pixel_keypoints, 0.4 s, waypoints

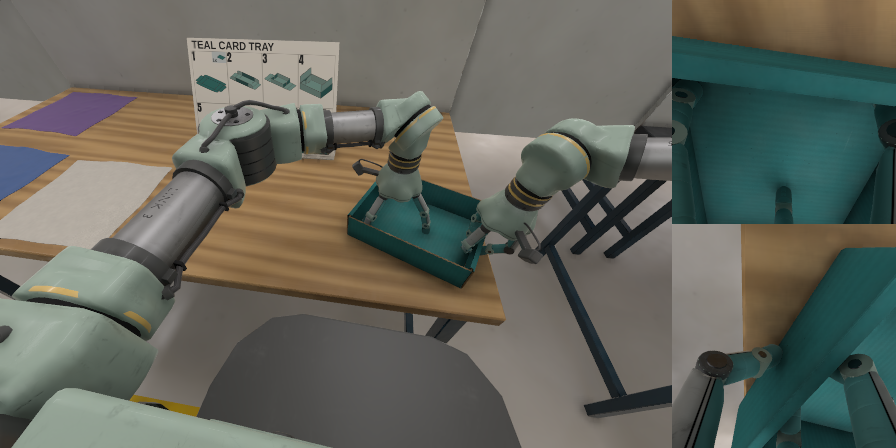R 291 49 555, -10 61 79, -84 -47 26, 5, tips 0 -10 144, 7 10 141, -3 10 141. L 128 -15 625, 0 66 75, -10 -75 66, 142, tips 0 82 147, 71 -42 147, -71 -41 146. Base. Head 10 48. Camera 1273, 0 -66 -75

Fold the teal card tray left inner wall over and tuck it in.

R669477510645540501630529507t500522485i480483483m520482482 L560434516545460508560531519t500499500i495505503m505503502 B500500500
